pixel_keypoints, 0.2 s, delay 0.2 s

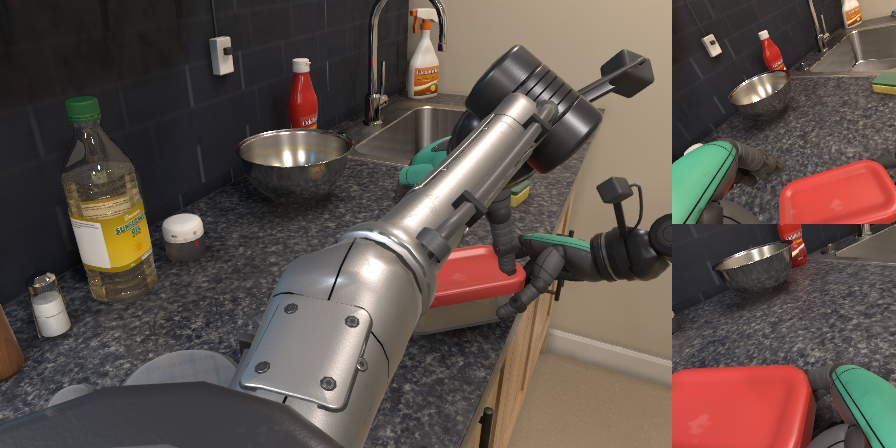R 204 90 709, -76 64 14, -19 -43 88, 69, tips 15 7 125, 23 93 126, 6 89 125, -10 43 56, -22 42 51. L 132 2 543, 22 70 68, 42 56 -72, 96, tips 15 14 122, 21 -105 124, 3 -108 125, -13 -108 121, -28 -105 102. Camera 429, -3 -89 -45

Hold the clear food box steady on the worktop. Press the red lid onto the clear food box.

R729512502668621513642577494t501503500i500498500m500498500r500500500l501499501 L622354502664551504599458498t500500500i500497499m500500500r500500500l499498499
